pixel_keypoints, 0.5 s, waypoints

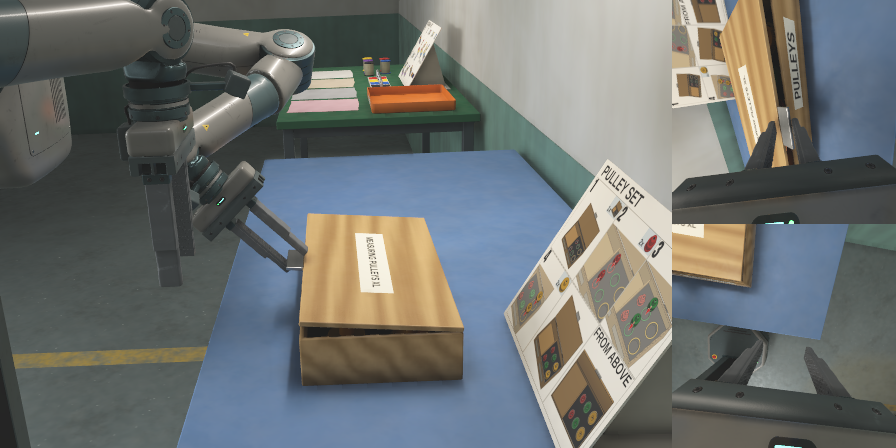R -181 41 871, 4 94 34, 2 34 -94, 77. L -72 53 1272, 73 64 24, -68 69 24, 29. Base. Camera 1379, -4 -94 -33

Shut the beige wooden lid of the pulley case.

L400484501446565501464538502 B500500500
